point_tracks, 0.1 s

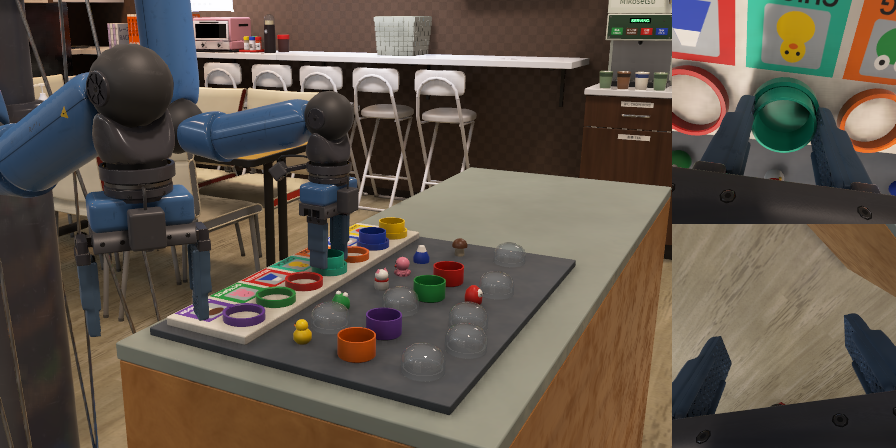R -187 88 753, 0 96 27, 93 -11 36, 94. L -11 51 1212, 0 96 27, 55 -22 80, 47. Base. Camera 1226, -1 -96 -27
0: (138.5, 194.3, 0.720)
1: (87.6, 320.2, 0.732)
2: (204.0, 303.2, 0.774)
10: (328.0, 181.3, 1.180)
11: (339.5, 249.3, 1.239)
12: (316.0, 260.0, 1.185)
base: (0.000, 0.000, 0.000)

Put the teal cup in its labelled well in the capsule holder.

0: (138.3, 194.2, 0.720)
1: (87.4, 320.1, 0.732)
2: (203.9, 303.2, 0.774)
10: (327.7, 181.8, 1.181)
11: (341.3, 248.9, 1.245)
12: (313.6, 261.5, 1.181)
